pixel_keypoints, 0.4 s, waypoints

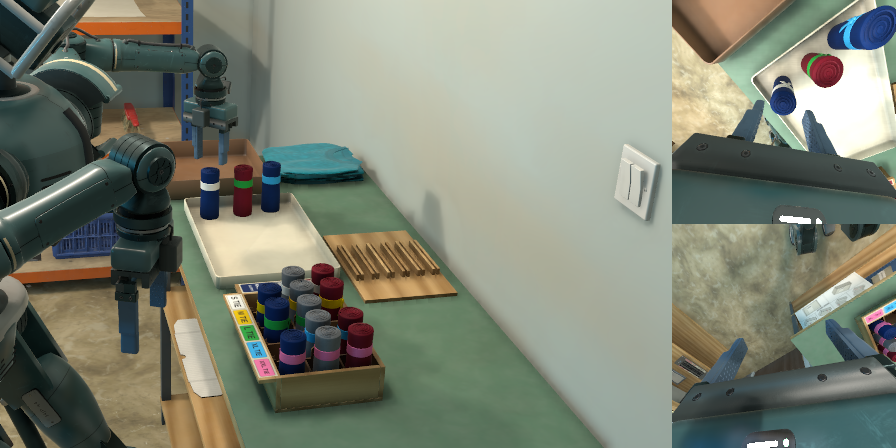R -239 119 1292, -6 91 40, 12 -39 91, 110. L -271 -147 2230, -5 92 39, 87 23 -44, 54. Base. Camera 921, 6 -91 -40

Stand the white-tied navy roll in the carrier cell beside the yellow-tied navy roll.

R308510500 L375323503389408503361398503 B500500500
